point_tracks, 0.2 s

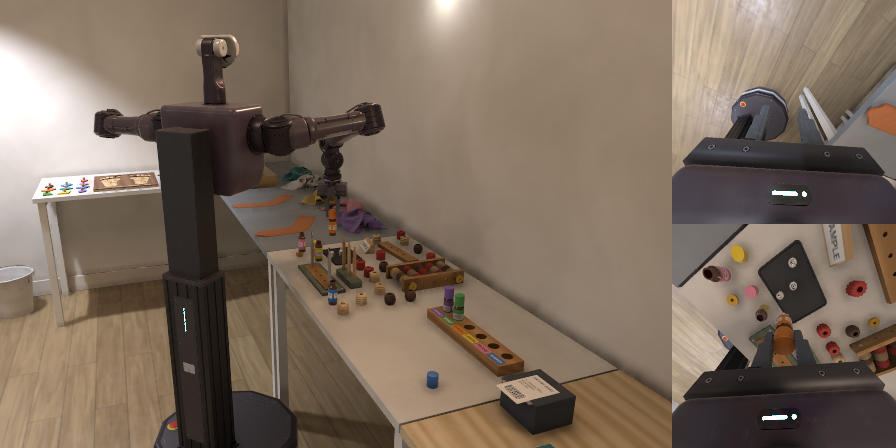R -13 -40 2189, 0 96 29, 99 3 -10, 28. L -599 -83 2345, 1 96 30, 73 -21 65, 40. Base. Camera 809, 0 -95 -30
0: (331.4, 181.8, 2.155)
1: (325.3, 212.4, 2.192)
2: (337.7, 212.7, 2.187)
10: (186.1, 174.0, 2.309)
11: (195.0, 201.5, 2.364)
12: (181.9, 204.2, 2.325)
base: (0.000, 0.000, 0.000)

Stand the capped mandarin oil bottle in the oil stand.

0: (332.4, 182.1, 2.152)
1: (329.9, 212.8, 2.189)
2: (335.1, 212.9, 2.187)
10: (186.9, 173.7, 2.306)
11: (195.7, 201.2, 2.362)
12: (182.7, 203.8, 2.323)
base: (-0.007, -0.028, -0.079)
